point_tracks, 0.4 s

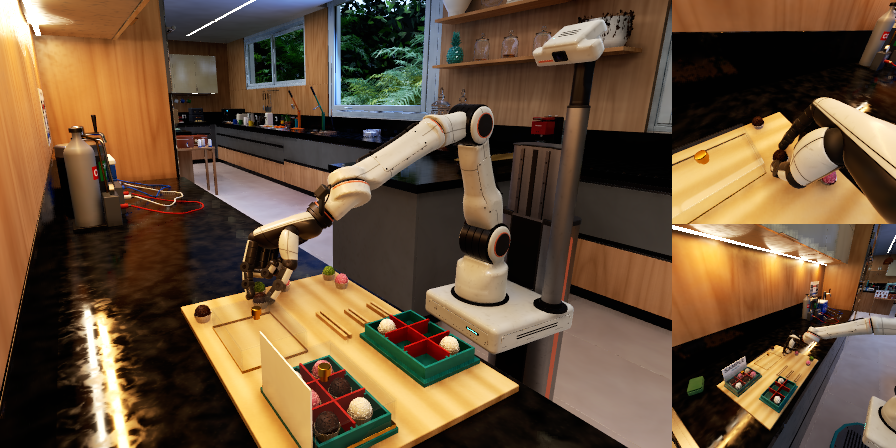R -156 142 900, -21 95 -24, -94 -13 32, 11, tips 22 43 177, 22 88 179, 9 61 105, -14 57 94, -31 56 85. Camera 425, 0 -96 -27
0: (274.1, 236.0, 0.929)
1: (266.5, 292.3, 0.895)
2: (253.5, 289.7, 0.905)
3: (0.022, 0.043, 0.177)
4: (0.022, 0.088, 0.179)
5: (0.009, 0.061, 0.105)
6: (-0.014, 0.057, 0.094)
7: (-0.031, 0.056, 0.085)

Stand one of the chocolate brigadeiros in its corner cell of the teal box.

0: (274.1, 236.0, 0.929)
1: (264.3, 291.8, 0.897)
2: (255.8, 290.1, 0.903)
3: (0.023, 0.053, 0.174)
4: (0.023, 0.077, 0.175)
5: (0.009, 0.061, 0.100)
6: (-0.014, 0.057, 0.090)
7: (-0.030, 0.056, 0.081)
